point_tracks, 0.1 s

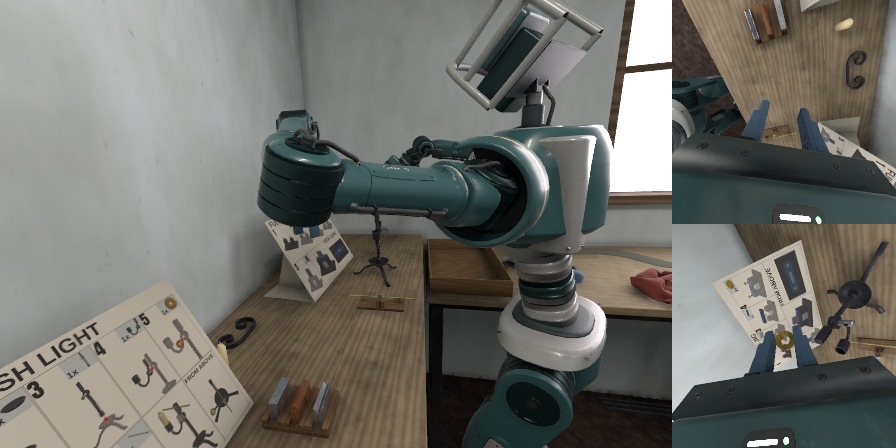R 168 -126 1174, -64 68 36, 65 73 -21, 25. L -63 12 672, 8 97 24, -74 -11 67, 40. Base. Camera 498, -7 -97 -25
0: (403.9, 164.6, 1.130)
1: (376.4, 184.6, 1.178)
2: (384.7, 193.1, 1.169)
10: (299.1, 171.7, 0.643)
11: (295.6, 227.2, 0.692)
12: (315.0, 230.7, 0.652)
base: (0.000, 0.000, 0.000)

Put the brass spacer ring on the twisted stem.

0: (406.9, 164.7, 1.122)
1: (381.4, 187.2, 1.167)
2: (384.9, 191.1, 1.160)
10: (299.1, 171.6, 0.643)
11: (295.6, 227.2, 0.692)
12: (315.0, 230.7, 0.652)
